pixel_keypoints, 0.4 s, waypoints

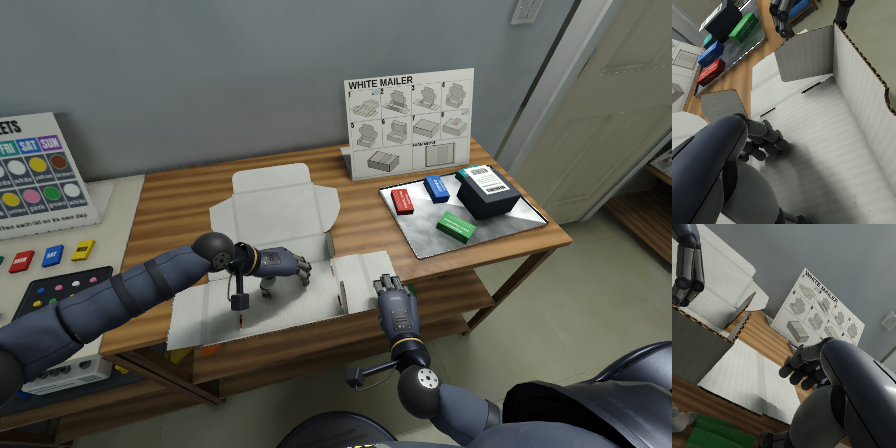R 100 177 647, -5 10 99, -8 -99 9, 60, tips 15 10 124, 21 84 125, 4 84 125, -13 85 122, -27 87 109. L -117 151 681, 1 64 77, -91 32 -26, 76, tips 15 -1 124, 21 -91 126, 4 -92 125, -12 -93 122, -28 -94 107. Base. Head -14 50. Camera 636, 0 -64 -77

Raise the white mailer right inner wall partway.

R565618572552624566551571555t500501500i500500500m500499500r500500500l500500500 L441557508433606509468586505t500497501i499499500m500501501r500500500l500501500 B500500500
